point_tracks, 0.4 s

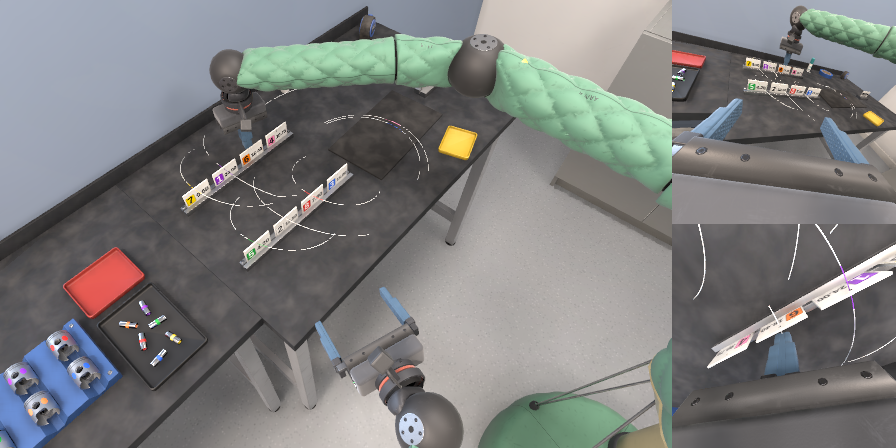R -221 -203 1082, -1 55 83, -85 44 -30, 0. L 30 146 714, -44 -59 67, 88 -43 20, 110. Camera 826, -1 -57 -82
0: (237.7, 103.8, 0.982)
1: (249.8, 140.0, 1.085)
2: (242.5, 143.0, 1.079)
10: (392.1, 371.8, 0.633)
11: (387.1, 293.4, 0.727)
12: (318.1, 330.8, 0.701)

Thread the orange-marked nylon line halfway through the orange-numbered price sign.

0: (237.6, 104.0, 0.982)
1: (252.1, 139.1, 1.087)
2: (240.0, 144.2, 1.077)
10: (392.0, 371.8, 0.634)
11: (386.9, 293.4, 0.728)
12: (318.0, 330.8, 0.701)
